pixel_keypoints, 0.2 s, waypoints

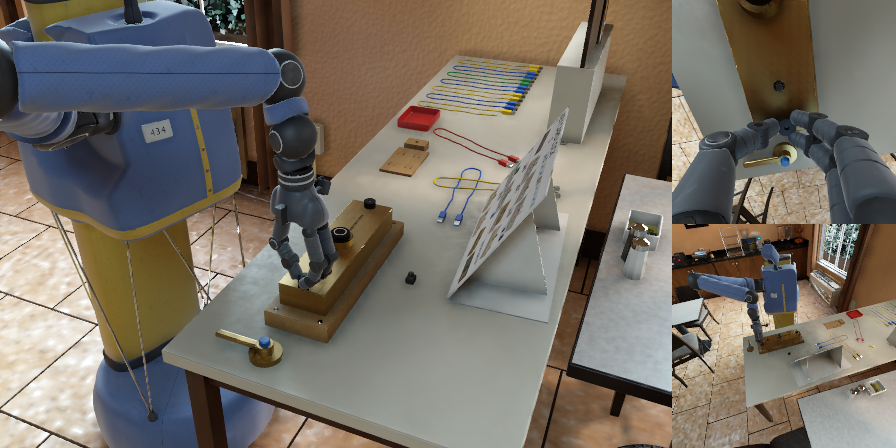R -60 87 1214, 3 87 50, 77 29 -56, 12, tips 0 -17 176, 15 17 177, -15 17 177. Base. Camera 816, -1 -85 -52

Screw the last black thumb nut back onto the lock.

R462483500462567497471573502t500513495i500490496m500488495 B500500500
